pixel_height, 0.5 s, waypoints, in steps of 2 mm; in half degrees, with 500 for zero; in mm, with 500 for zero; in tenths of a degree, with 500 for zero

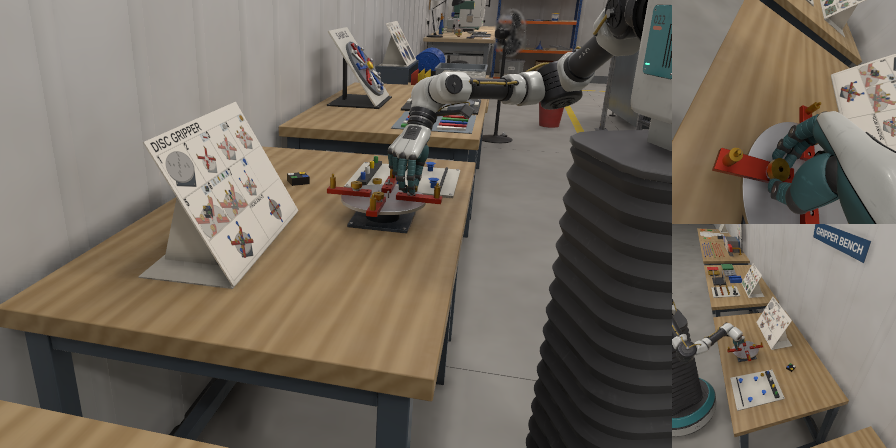R 179 416 1313, 0 100 1, -54 1 -84, 19, tips 14 29 124, 24 63 125, 6 62 126, -10 40 62, -21 40 56. Base. Camera 1327, 0 36 93, 100 -1 0

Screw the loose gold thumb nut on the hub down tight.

R411185456499595500485t502512497i499494498m500491496r500500496l500501496 B500500500
